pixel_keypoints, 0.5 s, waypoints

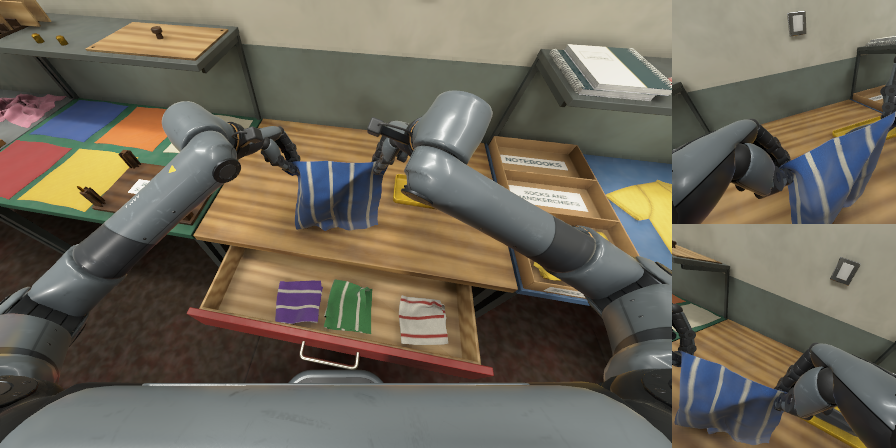R 89 -124 534, -30 46 84, 16 -84 52, 0, tips 15 40 124, 24 53 126, 6 51 125, -14 43 56. L -99 -132 584, 47 53 71, -17 84 -51, 0, tips 16 -42 123, 24 -55 124, 6 -52 124, -14 -42 56. Base. Head 0 55. Camera 1405, 0 -57 -82

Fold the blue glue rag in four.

R572348560541418546542404551t504524491i499487495m500490494r500500500 L424339523457408521459398521t502484493i499509496m500508496r500500500 B500500500
